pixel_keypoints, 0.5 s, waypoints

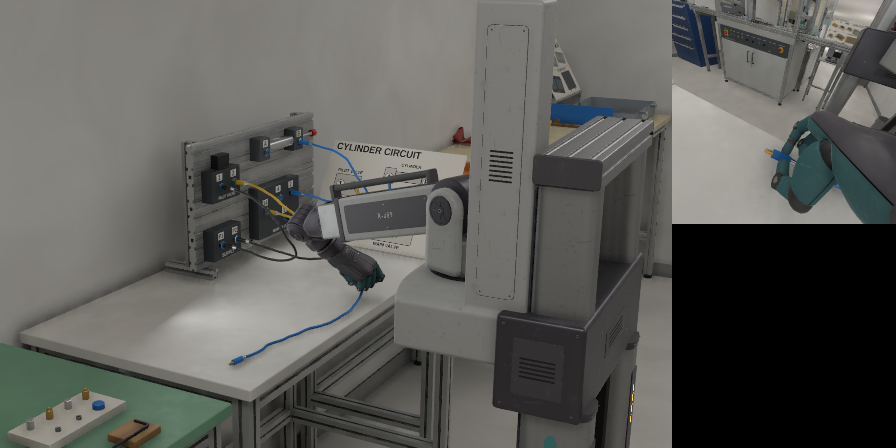R 70 153 2380, 16 76 62, 93 10 -36, 0, tips 17 37 104, 21 57 104, 7 32 70, -8 28 65, -17 31 56. Base. Camera 809, 0 -96 -27

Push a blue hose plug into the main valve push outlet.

R522509520519559523530558525t502511492i501488492m499501499r500501498l500500500 B500500500
